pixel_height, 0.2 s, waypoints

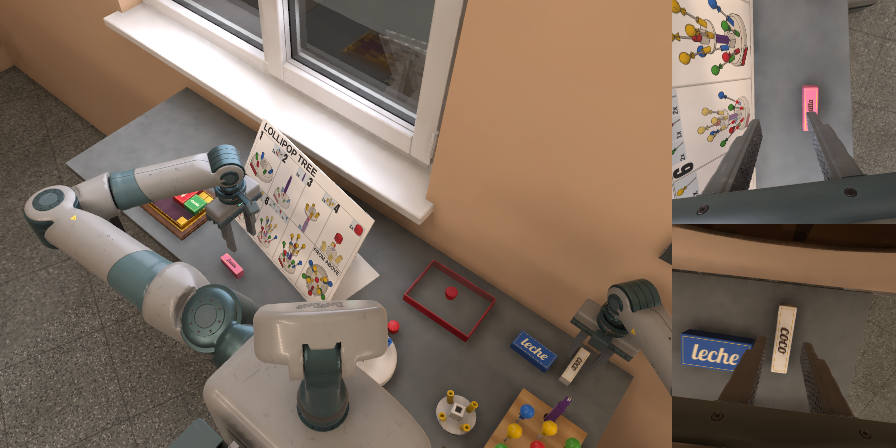R 557 1149 505, 0 100 0, 73 0 -68, 41. L -223 1110 800, 0 100 0, -65 0 -76, 55. Base. Camera 1208, 1 80 61, 100 -1 0

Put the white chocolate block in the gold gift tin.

R578361036500500500500 L240237097500500500500 B500500500
